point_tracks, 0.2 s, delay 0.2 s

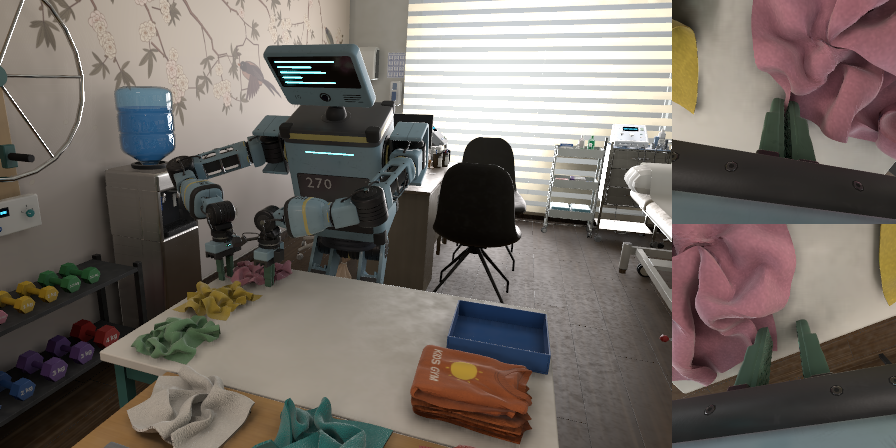R -356 165 1568, 2 96 28, -55 25 -80, 26. L -209 182 1517, -3 95 31, 35 -28 90, 3. Base. Camera 1420, 2 -96 -28
0: (221.8, 238.6, 1.534)
1: (230.1, 271.5, 1.586)
2: (219.7, 276.2, 1.549)
10: (268.1, 245.2, 1.480)
11: (270.1, 279.7, 1.527)
12: (266.6, 282.5, 1.507)
base: (0.000, 0.000, 0.000)

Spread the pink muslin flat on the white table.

0: (221.4, 236.8, 1.532)
1: (231.2, 269.1, 1.590)
2: (217.6, 275.2, 1.542)
10: (268.3, 246.4, 1.481)
11: (270.6, 280.7, 1.529)
12: (266.7, 283.9, 1.506)
